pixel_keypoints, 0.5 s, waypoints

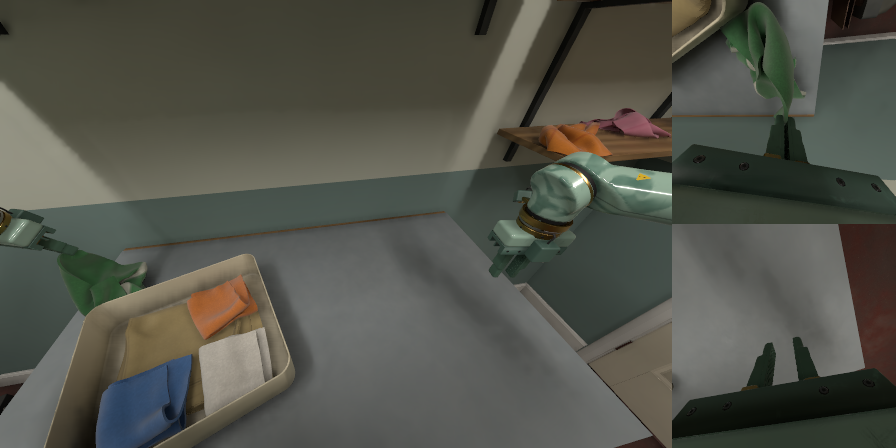R 356 98 474, 0 77 64, 100 0 -1, 26. L -627 60 522, 6 44 90, -99 -9 11, 3. Base. Head 0 40. Camera 558, 0 -77 -64

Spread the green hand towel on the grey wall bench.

R698504500 L163446426239494438244496435 B500500500
